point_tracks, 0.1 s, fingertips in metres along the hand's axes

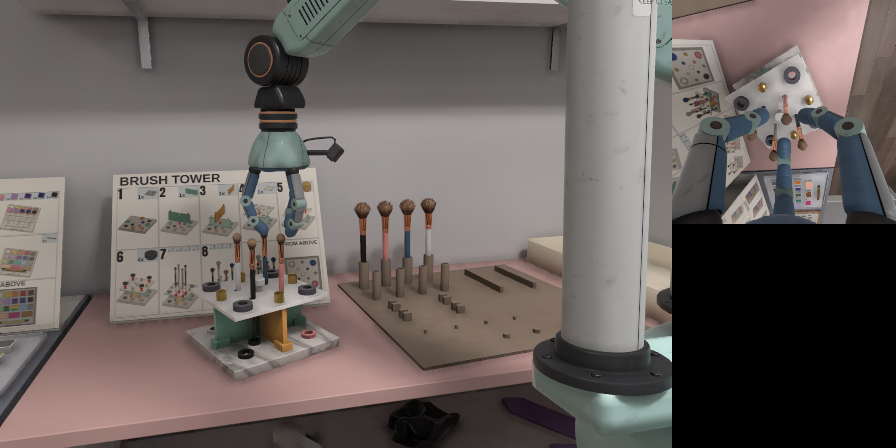R -89 1 818, 0 98 21, -38 19 -91, 39, tips 0 -28 147, 23 13 147, -24 14 147. Base. Camera 369, -2 -98 -20
0: (277.9, 148.7, 0.793)
1: (288.1, 220.5, 0.844)
2: (270.8, 227.5, 0.791)
3 thumb: (0.000, -0.028, 0.147)
4 index: (0.023, 0.013, 0.147)
5 middle: (-0.024, 0.014, 0.147)
base: (0.000, 0.000, 0.000)

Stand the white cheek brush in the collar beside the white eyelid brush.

0: (291.1, 140.2, 0.810)
1: (301.3, 210.9, 0.863)
2: (283.1, 217.5, 0.806)
3 thumb: (0.000, -0.030, 0.147)
4 index: (0.026, 0.015, 0.147)
5 middle: (-0.026, 0.015, 0.147)
